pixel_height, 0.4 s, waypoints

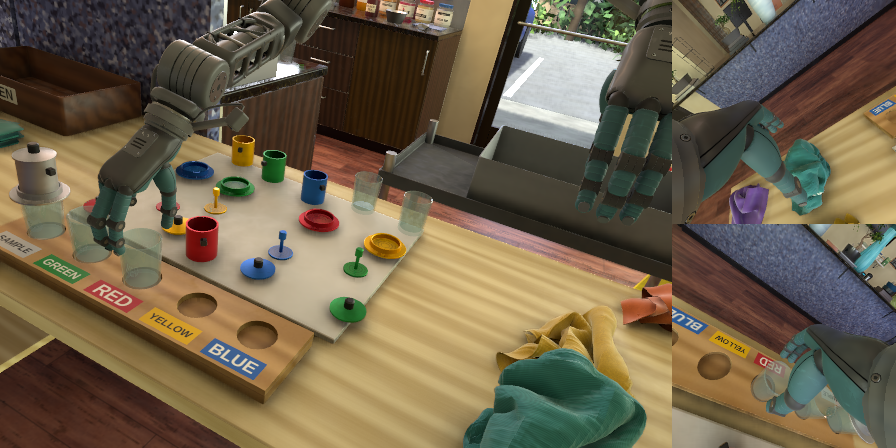R -209 370 569, -1 100 0, -53 0 -85, 70, tips 15 4 124, 24 89 126, 7 89 126, -10 40 65. L 266 147 413, 0 100 0, 45 0 89, 96, tips 15 12 123, 21 -106 124, 4 -106 125, -13 -107 122. Camera 471, 8 49 87, 99 -15 0

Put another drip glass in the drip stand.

R193193140500505500499t500500500i500500500m500500500r500500500 L594179323
